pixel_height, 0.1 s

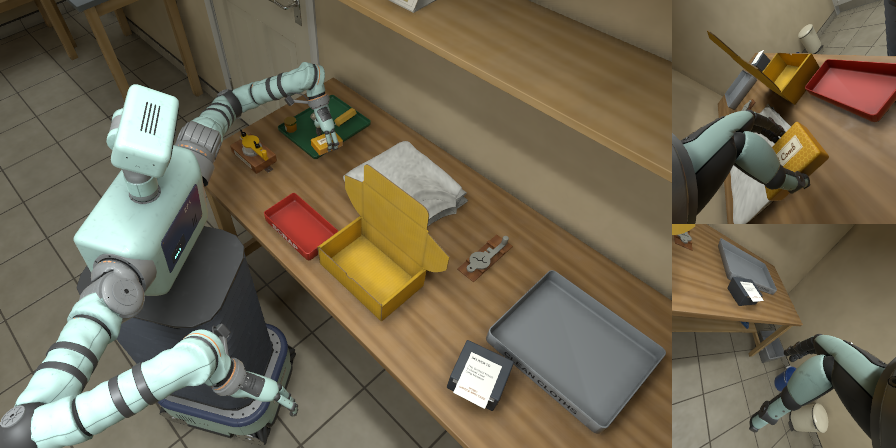R -171 983 348, -1 100 0, 97 1 -26, 81, tips 13 -10 103, 18 89 104, 3 90 105. L -81 1098 1189, -4 100 5, -54 -6 84, 52, tips 12 -6 105, 18 -70 105, 3 -71 105. Base. Camera 1269, -3 78 62, 100 4 0

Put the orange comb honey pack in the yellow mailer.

R268400285500500500500 L324154179499508501485t501487499i500508499m500504499 B500500500
